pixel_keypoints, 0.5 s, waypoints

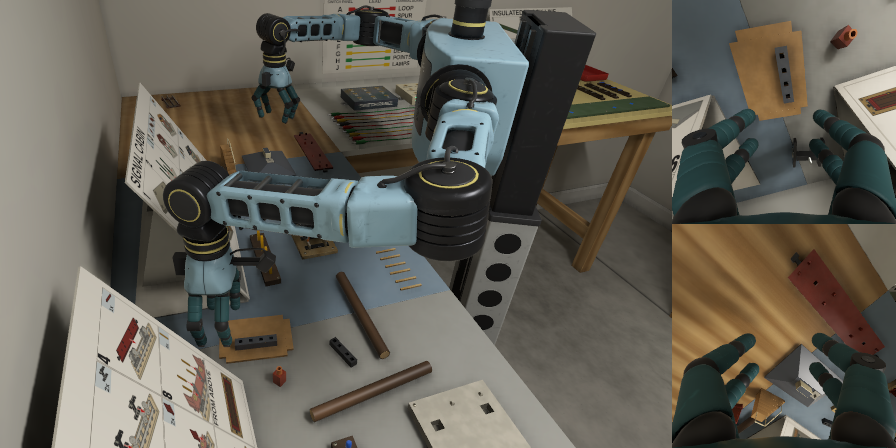R -166 -308 1268, -4 82 58, 90 28 -33, 58, tips 19 -37 131, 19 37 131, -19 37 131, -19 -37 131. L -180 146 698, -3 84 54, 2 54 -84, 59, tips 19 38 131, 19 -38 131, -19 -38 131, -19 38 131. Base. Camera 588, 4 -82 -58

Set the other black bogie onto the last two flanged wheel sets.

R438269500427329501453339499t500499500i500501500m500500500r500499500 L319573461325701459343638469t500500500i500500500m500500500r500500500 B500500500
